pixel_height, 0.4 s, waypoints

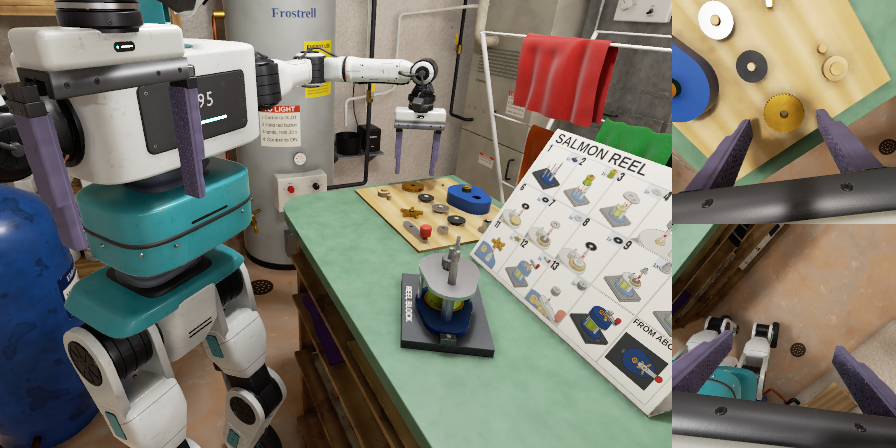R -194 186 397, 0 100 0, -53 0 -85, 128. L 224 408 1141, 0 100 0, -99 0 14, 82. Base. Camera 476, 1 45 89, 100 -1 0

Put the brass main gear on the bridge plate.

L412184023500500500494 B500500500
